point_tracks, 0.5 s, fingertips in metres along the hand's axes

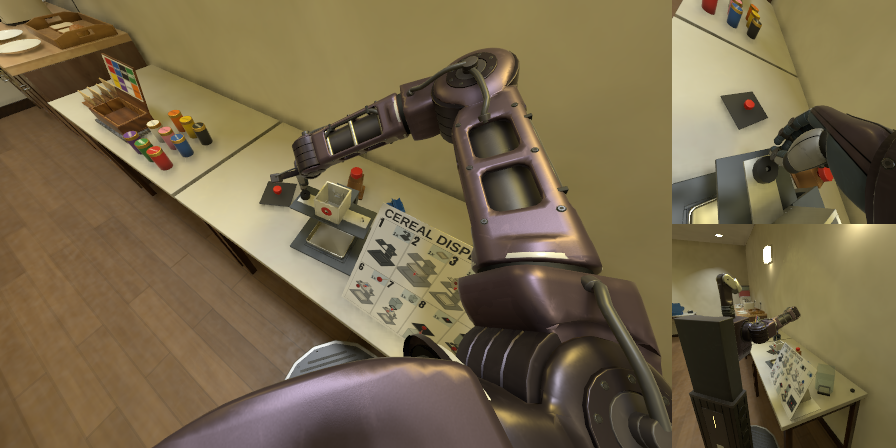R -86 -105 622, 0 56 83, -29 -79 54, 6, tips 20 35 102, 20 53 105, 5 54 106, -8 33 55, -18 33 50. Base. Camera 637, 0 -56 -83
0: (298.2, 148.8, 0.523)
1: (305.0, 188.3, 0.615)
2: (303.0, 181.8, 0.629)
3 thumb: (0.020, 0.035, 0.102)
4 index: (0.020, 0.053, 0.105)
5 middle: (0.005, 0.054, 0.106)
6 ring: (-0.008, 0.033, 0.055)
7 little: (-0.018, 0.033, 0.050)
base: (0.000, 0.000, 0.000)

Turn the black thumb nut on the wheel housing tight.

0: (300.8, 151.5, 0.529)
1: (308.3, 192.0, 0.617)
2: (305.2, 182.6, 0.638)
3 thumb: (0.011, 0.021, 0.105)
5 middle: (0.005, 0.053, 0.106)
6 ring: (-0.008, 0.034, 0.055)
